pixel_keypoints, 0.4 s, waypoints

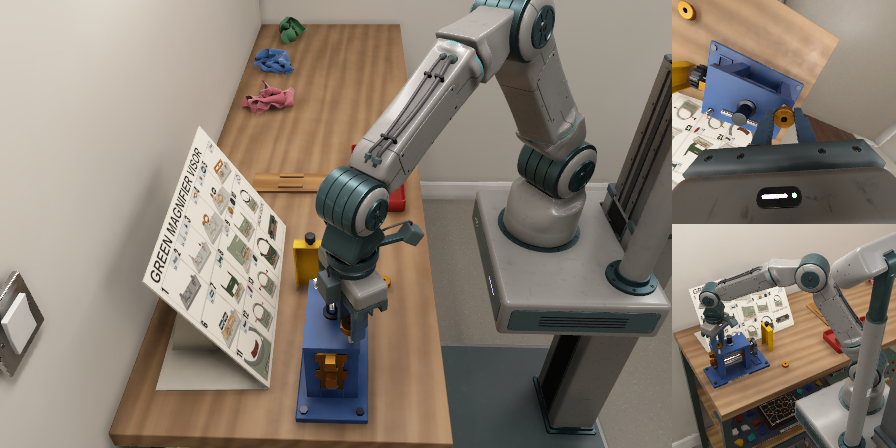R 22 144 813, 1 76 65, 47 57 -68, 29. Base. Camera 1684, -2 -76 -65

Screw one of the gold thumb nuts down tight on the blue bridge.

R515563507511644495518658519 B500500500
